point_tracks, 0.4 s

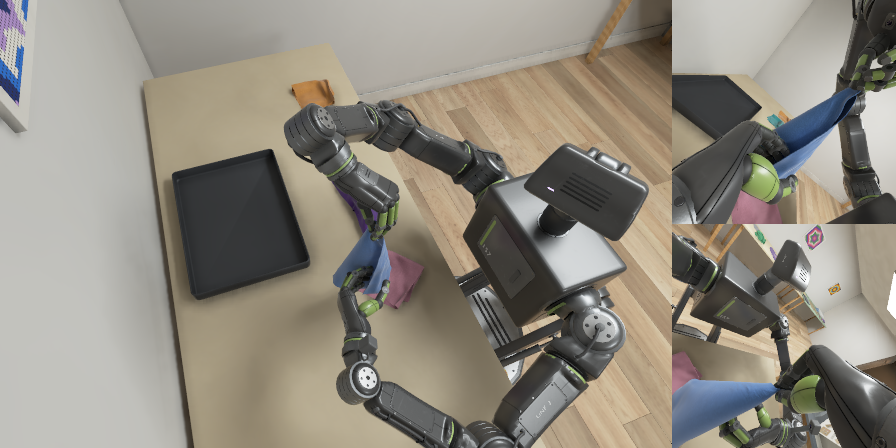R 76 3 755, 6 77 64, 96 12 -24, 0, tips 12 40 125, 21 49 125, 4 47 125, -12 47 122, -28 49 109. L 87 117 875, 64 -55 54, 76 56 -33, 28, tips 15 -26 124, 21 -69 125, 4 -69 125, -13 -69 122, -28 -71 110. Base. Camera 1835, 0 -52 -85
0: (375.9, 169.8, 0.678)
1: (370.6, 224.2, 0.757)
2: (381.2, 225.5, 0.752)
3: (0.012, 0.040, 0.125)
4: (0.021, 0.049, 0.125)
5: (0.004, 0.047, 0.125)
6: (-0.012, 0.047, 0.122)
7: (-0.028, 0.049, 0.109)
10: (340.4, 315.1, 0.810)
11: (384.6, 284.3, 0.867)
12: (366.7, 270.8, 0.883)
13: (0.015, -0.026, 0.124)
14: (0.021, -0.069, 0.125)
15: (0.004, -0.069, 0.125)
16: (-0.013, -0.069, 0.122)
17: (-0.028, -0.071, 0.110)
base: (0.000, 0.000, 0.000)

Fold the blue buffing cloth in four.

0: (376.0, 169.9, 0.678)
1: (370.7, 224.2, 0.757)
2: (381.3, 225.5, 0.752)
3: (0.017, 0.060, 0.117)
4: (0.020, 0.039, 0.121)
5: (0.005, 0.042, 0.123)
6: (-0.012, 0.048, 0.122)
7: (-0.027, 0.050, 0.109)
10: (337.6, 318.2, 0.828)
11: (382.7, 291.5, 0.886)
12: (365.9, 277.2, 0.903)
13: (0.015, -0.025, 0.124)
